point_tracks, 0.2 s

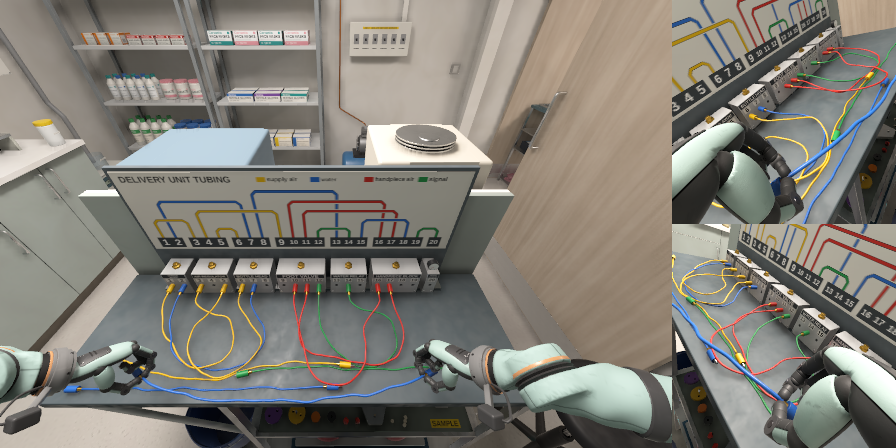R 164 290 469, -33 82 47, -43 -57 70, 0, tips 15 31 90, 16 45 91, 6 37 53. L -360 292 467, 33 82 47, -42 58 -70, 0, tips 14 -31 90, 16 -45 92, 6 -38 53. Base. Head 0 38. Camera 641, 0 -77 -64
0: (457.6, 338.1, 0.413)
1: (425.4, 381.6, 0.462)
2: (418.3, 371.0, 0.476)
3: (0.015, 0.031, 0.090)
4: (0.016, 0.045, 0.091)
5: (0.006, 0.037, 0.053)
10: (93.2, 340.0, 0.410)
11: (138.5, 383.4, 0.460)
12: (148.7, 372.6, 0.474)
13: (0.014, -0.031, 0.090)
14: (0.016, -0.045, 0.092)
15: (0.006, -0.038, 0.053)
base: (0.000, 0.000, 0.000)
head: (0.000, 0.662)

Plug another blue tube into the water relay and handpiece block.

0: (448.4, 312.8, 0.440)
1: (421.9, 355.0, 0.495)
2: (415.5, 345.7, 0.509)
3: (0.016, 0.036, 0.088)
4: (0.017, 0.040, 0.088)
5: (0.006, 0.037, 0.054)
10: (115.9, 313.9, 0.439)
11: (154.1, 356.4, 0.493)
12: (163.3, 346.7, 0.507)
13: (0.015, -0.036, 0.088)
14: (0.017, -0.040, 0.089)
head: (-0.001, 0.660)
